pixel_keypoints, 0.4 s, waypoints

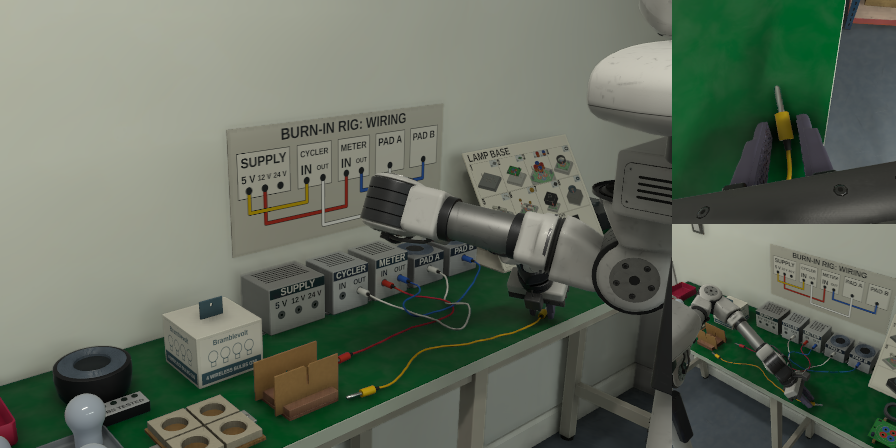R 435 183 1506, 30 59 75, 87 15 -47, 26. Base. Camera 637, 0 -96 -29

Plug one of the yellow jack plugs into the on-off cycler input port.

R698585502693627502715634502 B500500500
